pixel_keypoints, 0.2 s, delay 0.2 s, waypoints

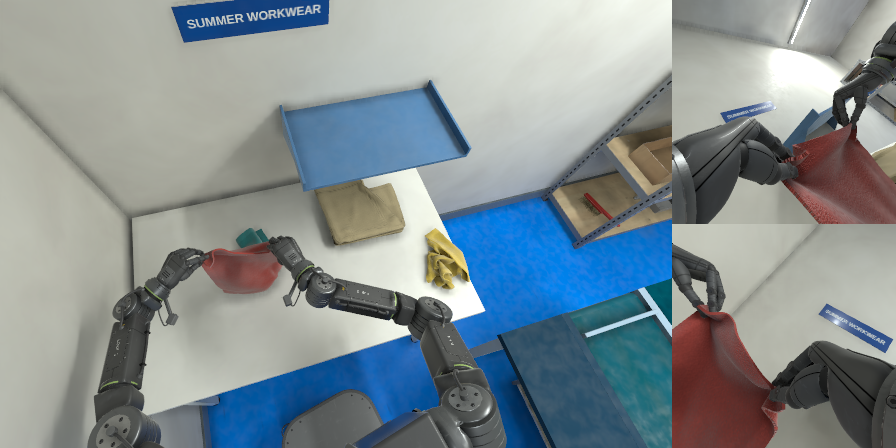R -180 66 982, -54 -17 82, -38 -82 -42, 0, tips 14 32 106, 18 43 106, 6 43 106, -10 38 102, -24 40 92. L -358 92 938, 48 -31 82, -39 77 51, 0, tips 13 -31 106, 19 -45 106, 2 -41 106, -10 -39 102, -23 -40 91. Base. Camera 1214, 6 -47 -88

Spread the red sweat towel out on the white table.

R452550495436537497433529497t504537480i497480490m498491495r500500500l500500500 L326580499365555500367547500t505463479i496523489m502510494l500499501 B500500500
